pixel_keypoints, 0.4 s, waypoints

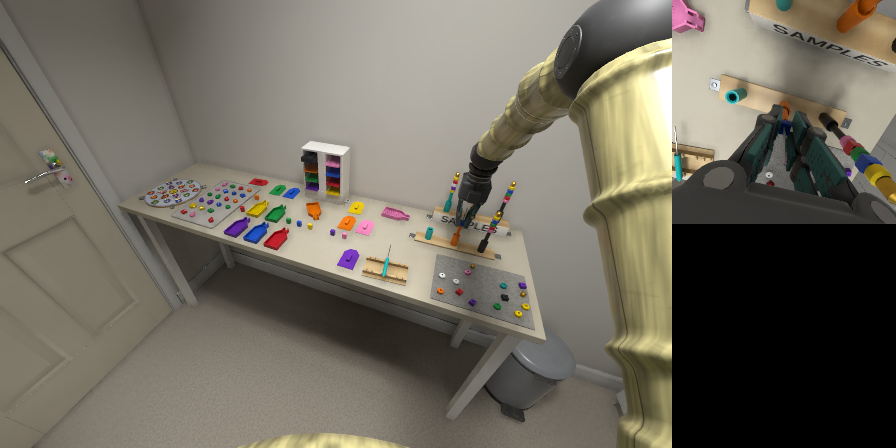R 425 -16 883, 0 78 62, 92 24 -30, 15. Camera 1455, 0 -79 -62

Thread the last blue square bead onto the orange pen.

R637447503616491505633496500
